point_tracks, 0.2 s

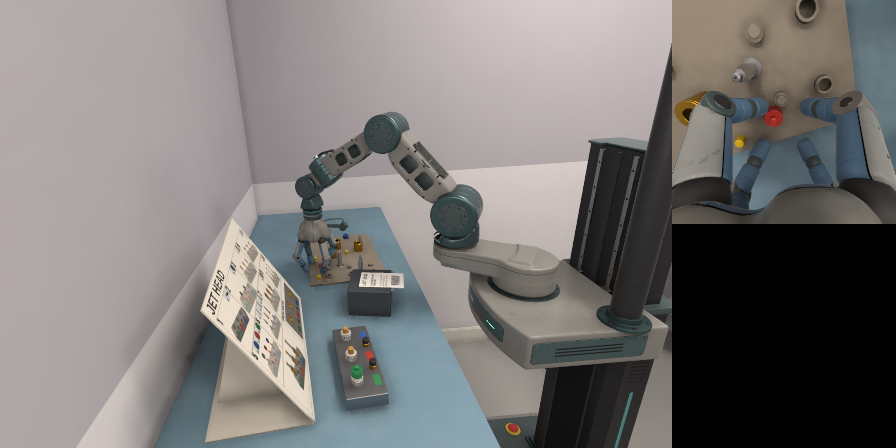R -61 129 1197, 6 93 35, -86 23 -46, 58, tips 0 -38 158, 38 0 157, 0 38 157, -38 0 157. Base. Camera 568, -6 -93 -35
0: (313.0, 228.4, 1.155)
1: (326.4, 259.6, 1.215)
2: (305.3, 266.2, 1.179)
3: (0.000, -0.038, 0.158)
4: (0.038, 0.000, 0.157)
5: (0.000, 0.038, 0.157)
6: (-0.038, 0.000, 0.157)
base: (0.000, 0.000, 0.000)

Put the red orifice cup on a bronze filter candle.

0: (311.2, 228.9, 1.152)
1: (324.7, 260.2, 1.212)
2: (303.5, 266.8, 1.176)
